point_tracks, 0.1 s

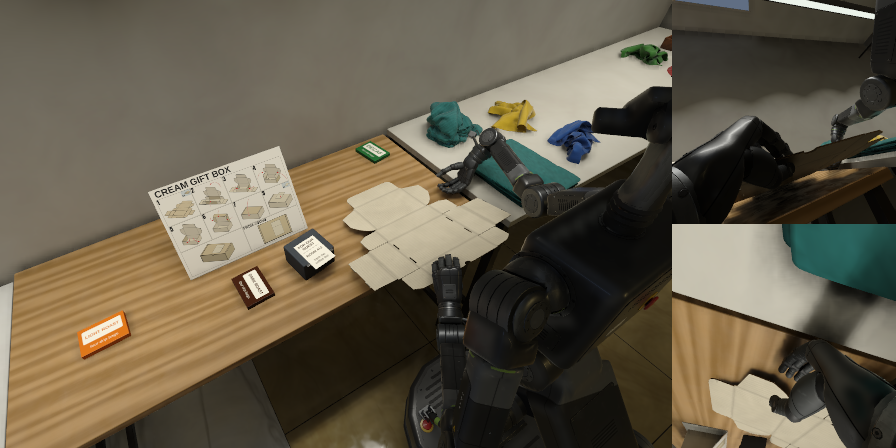R 393 -163 1371, -94 34 7, 30 70 65, 36, tips 15 21 124, 21 72 125, 4 72 125, -12 73 122, -28 75 109. L 339 110 1059, 24 -47 85, 19 88 43, 2, tips 15 -35 124, 21 -52 125, 4 -52 125, -13 -51 122, -28 -52 110. Base. Camera 943, -4 -69 -72
0: (470.7, 168.4, 1.363)
1: (439.0, 173.6, 1.353)
2: (440.7, 185.2, 1.389)
3: (0.015, 0.021, 0.124)
4: (0.021, 0.072, 0.125)
5: (0.004, 0.072, 0.125)
6: (-0.012, 0.073, 0.122)
7: (-0.028, 0.075, 0.109)
10: (453.4, 286.6, 0.957)
11: (452.2, 264.2, 1.063)
12: (451.9, 257.8, 1.054)
13: (0.015, -0.035, 0.124)
14: (0.021, -0.052, 0.125)
15: (0.004, -0.052, 0.125)
16: (-0.013, -0.051, 0.122)
17: (-0.028, -0.052, 0.110)
base: (0.000, 0.000, 0.000)

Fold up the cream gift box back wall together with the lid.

0: (463.1, 173.1, 1.357)
1: (431.3, 178.4, 1.347)
2: (433.1, 189.9, 1.383)
6: (-0.012, 0.072, 0.122)
10: (455.4, 283.9, 0.940)
11: (455.0, 261.1, 1.046)
12: (454.3, 255.2, 1.037)
13: (0.017, -0.050, 0.120)
14: (0.021, -0.048, 0.122)
15: (0.004, -0.051, 0.124)
16: (-0.012, -0.049, 0.122)
17: (-0.028, -0.053, 0.110)
